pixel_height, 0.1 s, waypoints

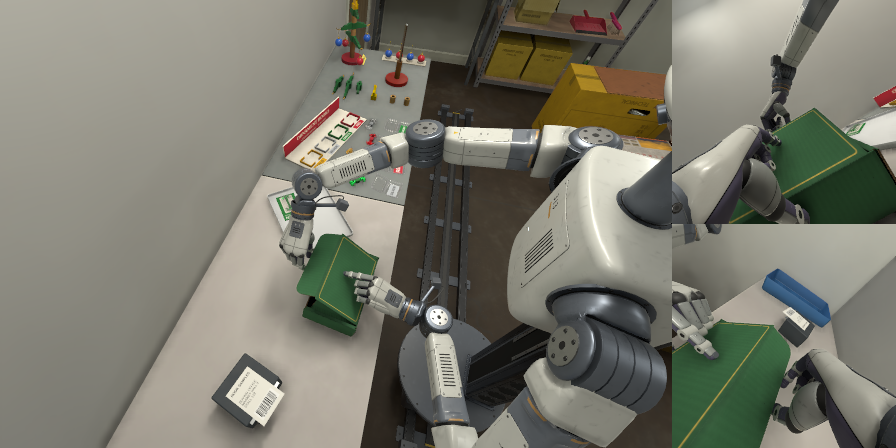R -68 769 430, 8 100 -4, -35 -1 -94, 13, tips 14 27 124, 15 67 125, 7 43 73, -9 41 65, -21 40 58. L 81 813 376, -64 64 42, 61 76 -23, 67, tips 15 8 123, 15 -104 124, 7 -43 74, -10 -40 66, -21 -39 60. Base. Camera 909, 2 81 59, 100 -2 0

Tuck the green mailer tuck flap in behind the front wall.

R304257154503500508499t501501500i500499499m500500500r500500500l500500500 L358285095500500500496t500496501i500501500m500500500r500500499l500500500 B500500500
